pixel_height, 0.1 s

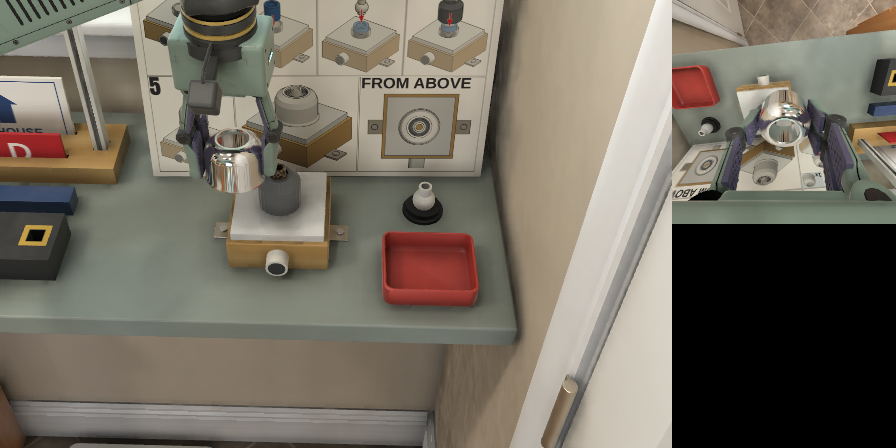R -95 544 619, 0 100 1, -99 0 12, 57. Camera 691, 1 72 69, 100 -1 0

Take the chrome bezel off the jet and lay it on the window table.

R192186128499511501490
